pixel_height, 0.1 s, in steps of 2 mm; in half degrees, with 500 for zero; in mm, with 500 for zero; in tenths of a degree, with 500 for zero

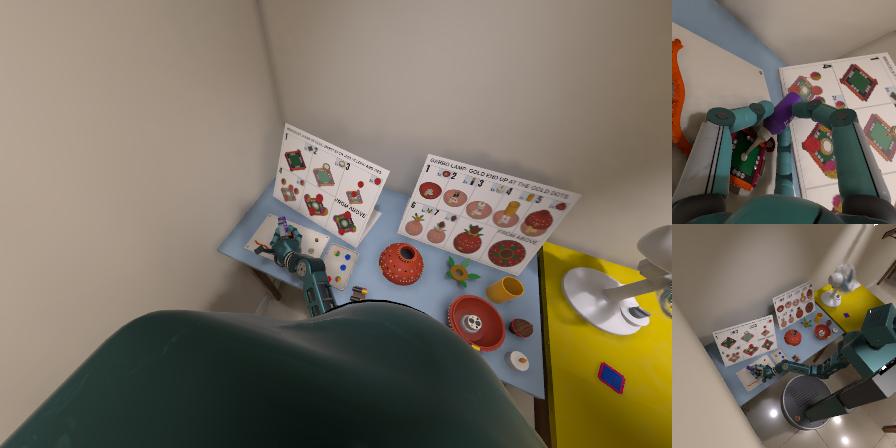R -191 687 435, -27 21 94, 80 -49 34, 28, tips 0 -23 152, 17 10 151, -21 12 152. Base. Camera 1487, 0 84 55, 100 0 0

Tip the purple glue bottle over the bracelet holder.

R282226402500500500485t500504498i500500500m506497498 B500500500
